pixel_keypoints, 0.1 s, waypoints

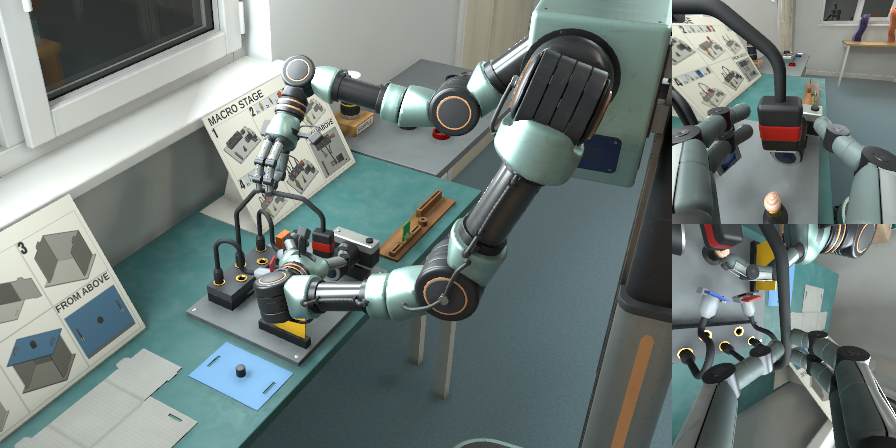R -134 -70 1513, -27 95 -16, -25 -23 -94, 3, tips 0 -8 144, 12 12 146, -12 12 147. L -24 40 1516, 32 -35 88, 94 22 -25, 61, tips 0 39 145, 12 -40 146, -12 -39 146. Base. Camera 1744, 0 -84 -55

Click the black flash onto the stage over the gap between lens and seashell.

R448361500433449498429445501t500522487i500480491m500477489 L462570489505540489463525490t500501500i500502500m500499500 B500500501
